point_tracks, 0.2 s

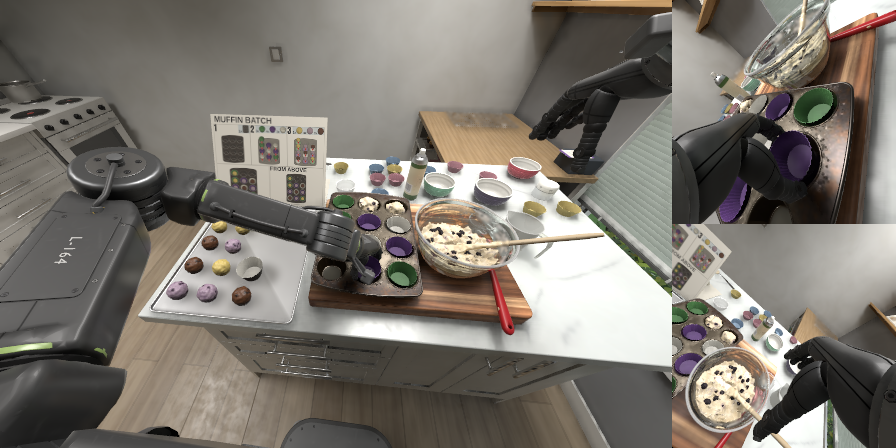R 320 -111 325, 0 72 70, 11 -69 71, 81, tips 13 -10 103, 18 89 104, 3 90 105, -11 90 102, -24 88 86. L 68 103 532, 0 72 70, -69 51 -52, 61, tips 12 -5 104, 20 -80 105, 5 -78 105, -8 -35 48, -18 -35 44. Base. Camera 1440, 0 -71 -70
0: (632.5, 39.8, 0.241)
1: (578.8, 163.9, 0.289)
2: (537.0, 132.2, 0.361)
3: (0.013, -0.010, 0.103)
4: (0.018, 0.089, 0.104)
5: (0.003, 0.090, 0.105)
6: (-0.011, 0.090, 0.102)
7: (-0.024, 0.088, 0.086)
10: (368.9, 231.6, 0.448)
11: (352.5, 277.2, 0.511)
12: (373.9, 256.4, 0.553)
13: (0.012, -0.005, 0.104)
14: (0.020, -0.080, 0.105)
15: (0.005, -0.078, 0.105)
16: (-0.008, -0.035, 0.048)
17: (-0.018, -0.035, 0.044)
base: (0.000, 0.000, 0.000)

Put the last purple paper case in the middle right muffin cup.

0: (632.5, 39.9, 0.241)
1: (579.0, 164.0, 0.289)
2: (537.1, 132.3, 0.361)
10: (369.2, 229.7, 0.444)
11: (350.8, 277.6, 0.504)
12: (375.7, 253.6, 0.553)
13: (0.012, 0.006, 0.104)
14: (0.020, -0.085, 0.105)
15: (0.005, -0.086, 0.105)
16: (-0.008, -0.034, 0.050)
17: (-0.018, -0.035, 0.045)
